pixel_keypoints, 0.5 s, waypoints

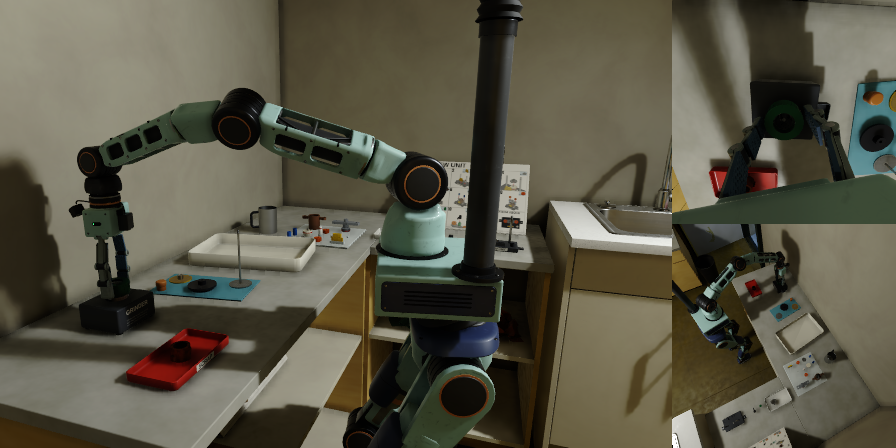R -508 136 1075, 0 97 25, 1 -25 97, 68. Camera 494, 1 -97 -24

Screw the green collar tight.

R275511501294590523268581478
